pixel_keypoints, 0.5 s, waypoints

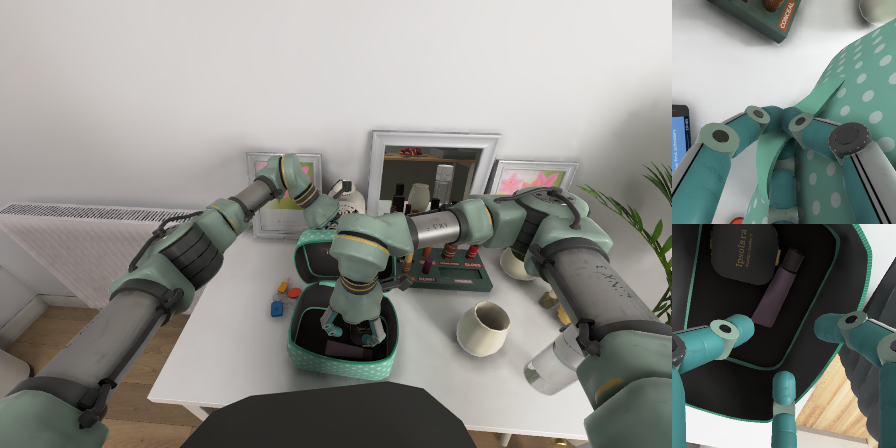R 36 205 524, 0 75 66, -26 63 -73, 48, tips 0 -32 146, 28 16 146, -28 16 147. L 34 47 678, 62 69 37, 60 -12 -79, 0, tips 0 5 148, 5 -4 148, -9 -7 149. Base. Camera 1390, 0 -75 -66

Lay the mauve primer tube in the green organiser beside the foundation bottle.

R506612533507640523501682533t500500500i500500500m500500500 L482477500520524474504527525t500470479i465521467m536522468 B500500500
